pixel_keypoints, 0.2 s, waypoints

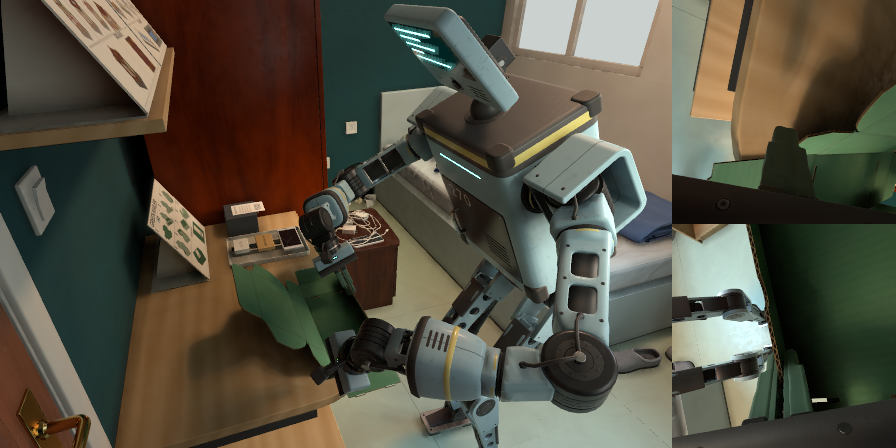R 39 180 1152, 44 87 20, -88 47 -8, 3. L -19 320 893, -41 52 75, -27 -86 44, 0. Base. Camera 1517, -3 -87 -49

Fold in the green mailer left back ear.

R501535503518593501513596501 L515699500489713502492731498 B500500500
